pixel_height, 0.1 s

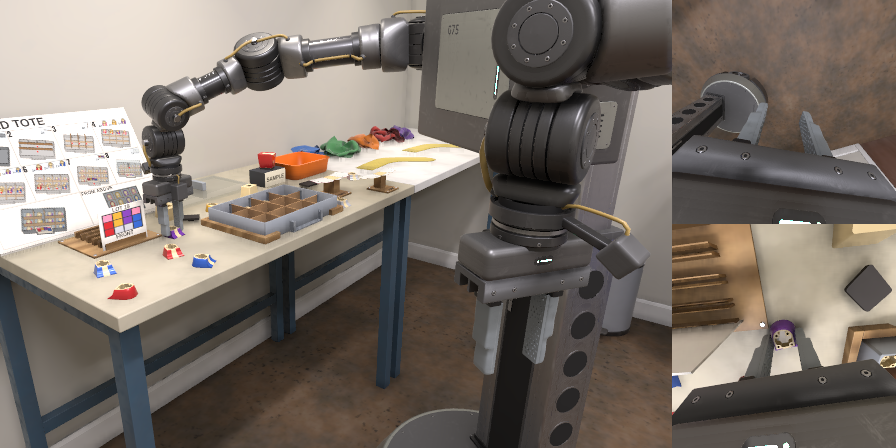R -384 407 1112, 0 100 0, 47 0 88, 32. L 171 274 410, 0 100 0, -95 0 -32, 46. Base. Camera 425, 0 33 94, 100 -1 0

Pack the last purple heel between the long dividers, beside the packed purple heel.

R171221034500500500494 L509352152 B500500500
